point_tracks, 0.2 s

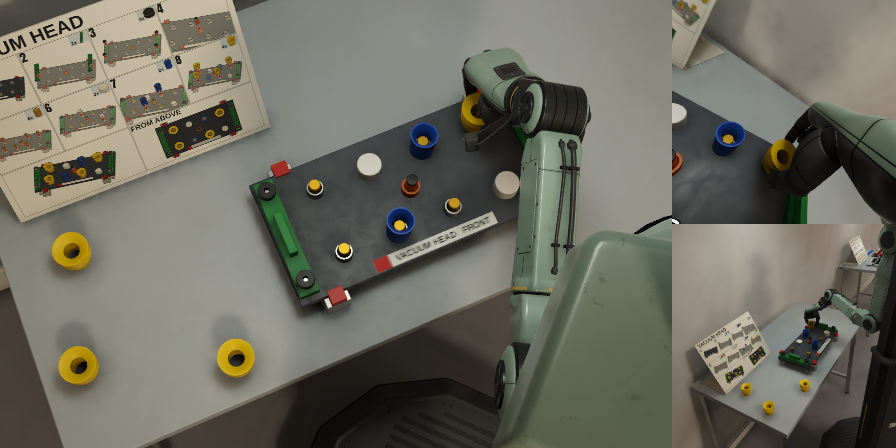R 217 -171 1433, -1 33 95, -28 -91 31, 27, tips 19 24 148, 20 87 150, 8 54 76, -13 52 68. Base. Camera 2245, 1 -33 -94
0: (491.0, 72.1, 1.320)
1: (483.4, 123.6, 1.426)
2: (473.1, 96.4, 1.440)
3: (0.019, 0.024, 0.148)
4: (0.020, 0.087, 0.150)
5: (0.008, 0.054, 0.076)
6: (-0.013, 0.052, 0.068)
base: (0.000, 0.000, 0.000)

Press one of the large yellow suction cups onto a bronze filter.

0: (490.1, 74.9, 1.327)
1: (480.9, 121.4, 1.436)
2: (474.0, 103.2, 1.446)
3: (0.022, 0.052, 0.141)
4: (0.024, 0.060, 0.143)
5: (0.008, 0.053, 0.076)
